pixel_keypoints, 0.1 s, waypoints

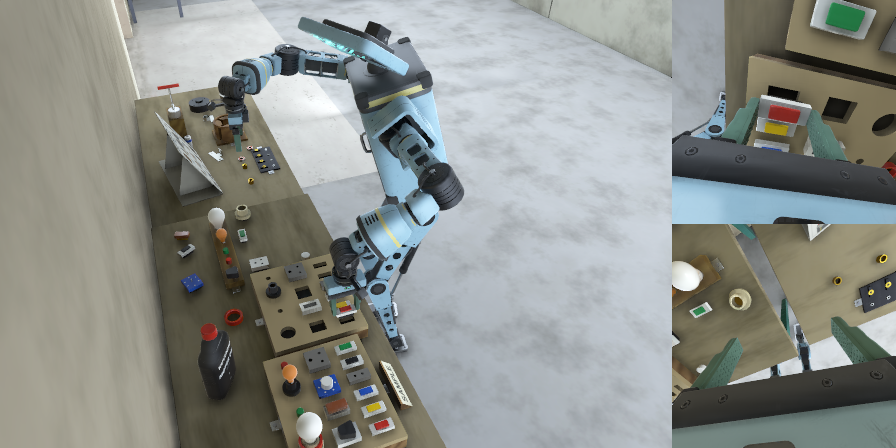R -358 -311 1970, 1 78 63, -11 -63 77, 110. L 27 243 1539, 2 78 63, -95 22 -23, 59. Base. Camera 1258, -2 -78 -63

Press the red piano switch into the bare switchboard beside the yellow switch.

R399330500403387500404361500 L509585502498633503520623501
